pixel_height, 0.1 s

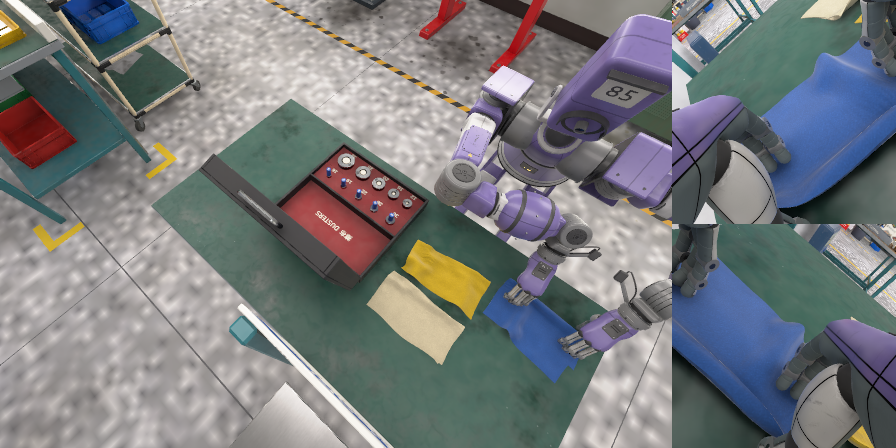R 514 899 237, -1 100 -2, -57 -2 -82, 45, tips 15 17 124, 21 77 126, 4 77 125, -13 78 121. L 622 900 119, -2 100 -1, 83 2 56, 54, tips 15 -12 124, 21 -81 126, 4 -81 126, -13 -82 122. Base. Camera 919, -1 89 45, 100 1 0

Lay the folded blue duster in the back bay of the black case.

R519291018500500500501t500500500i500500500m500500500r500500500 L571334017500500500501t500500500i500500500m500500500r500500500 B500500500
